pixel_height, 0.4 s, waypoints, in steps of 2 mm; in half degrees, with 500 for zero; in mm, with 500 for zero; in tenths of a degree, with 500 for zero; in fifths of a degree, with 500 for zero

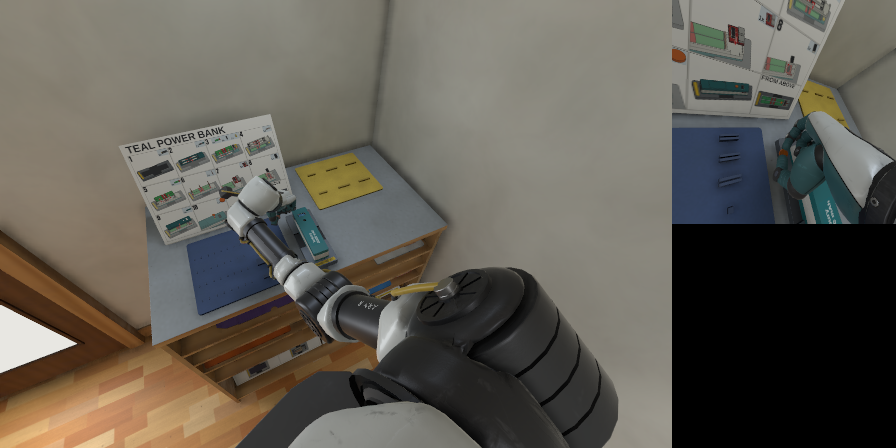R -168 645 586, 0 100 0, 18 0 98, 2, tips 18 34 106, 19 57 107, 6 44 67, -10 41 60, -22 40 54. Base. Head -46 48. Camera 1523, 1 75 66, 100 -1 0

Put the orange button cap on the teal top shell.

R302216443500489499498t500505498i500497499m500501499r500501498l500500500 B500499500
